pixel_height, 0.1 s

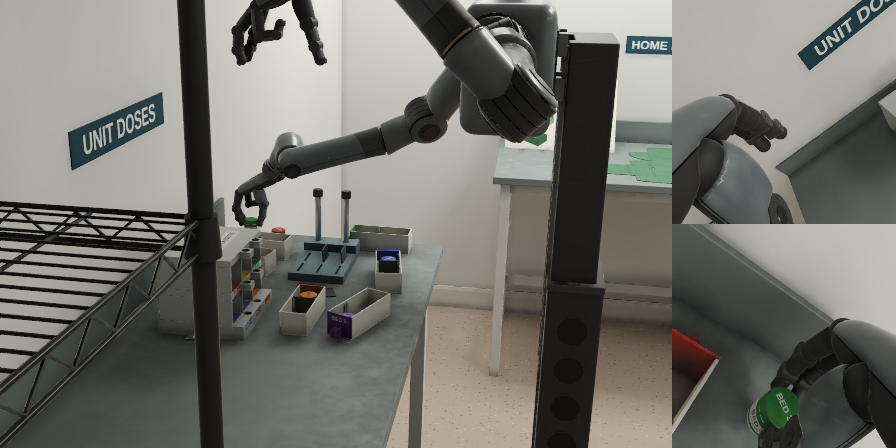R -219 717 2198, 0 100 0, -93 -1 36, 29, tips 17 23 124, 26 69 125, 6 68 124, -13 40 62. L -82 183 1368, 0 100 0, 98 0 -21, 96, tips 17 13 122, 29 -106 123, 6 -107 125, -13 -40 67. Base. Camera 771, 0 31 95, 100 0 0

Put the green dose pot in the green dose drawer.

R258208088500498500485t501510498i499494499m500496499r500500497 L281054589500500500500t500500500r500500500 B500500500
